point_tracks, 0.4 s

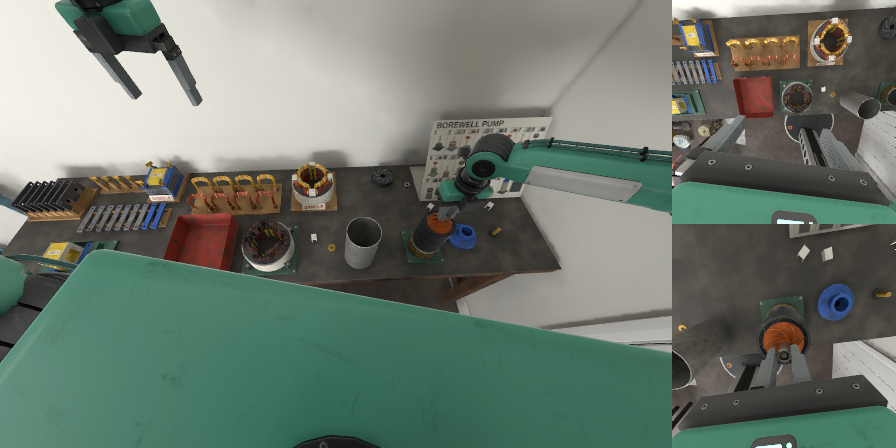R 311 -28 631, 1 51 86, 100 -9 4, 20. L -307 -232 397, 0 50 86, 98 15 -9, 110. Base. Camera 752, 0 -50 -86
0: (466.5, 184.9, 0.528)
1: (438.5, 213.5, 0.631)
2: (452.3, 212.3, 0.632)
10: (100.5, -0.2, 0.293)
11: (195.9, 95.9, 0.391)
12: (128.9, 88.7, 0.403)
base: (0.000, 0.000, 0.000)

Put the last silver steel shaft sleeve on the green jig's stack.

0: (464.7, 188.1, 0.537)
1: (438.8, 215.6, 0.640)
2: (449.3, 214.7, 0.641)
10: (100.4, -0.1, 0.293)
11: (195.9, 95.9, 0.391)
12: (128.8, 88.7, 0.403)
